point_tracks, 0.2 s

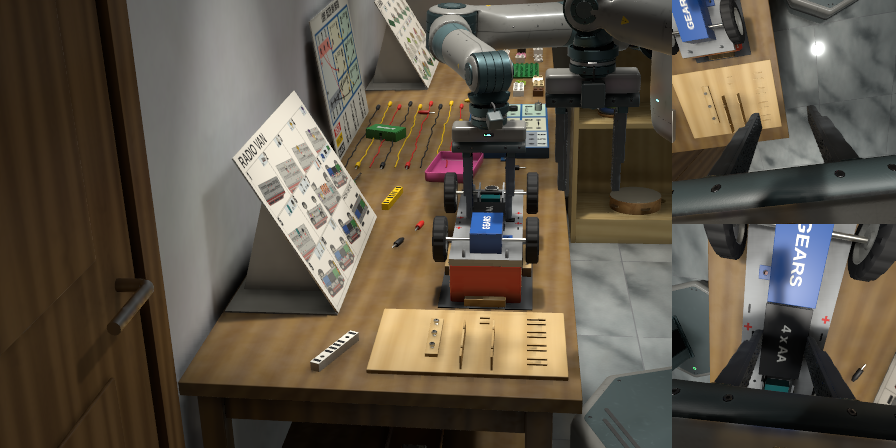R 281 -24 1829, 6 93 36, -98 -1 18, 58. L 374 -63 1476, 6 93 36, 98 1 -19, 65. Base. Camera 760, -6 -93 -36
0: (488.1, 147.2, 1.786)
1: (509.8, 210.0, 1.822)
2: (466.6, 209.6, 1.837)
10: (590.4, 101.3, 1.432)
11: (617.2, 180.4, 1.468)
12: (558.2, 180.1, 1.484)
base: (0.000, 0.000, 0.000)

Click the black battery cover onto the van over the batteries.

0: (487.9, 147.2, 1.786)
1: (513.0, 210.0, 1.821)
2: (463.2, 209.6, 1.838)
10: (590.1, 101.4, 1.433)
11: (617.1, 180.5, 1.468)
12: (558.0, 180.3, 1.484)
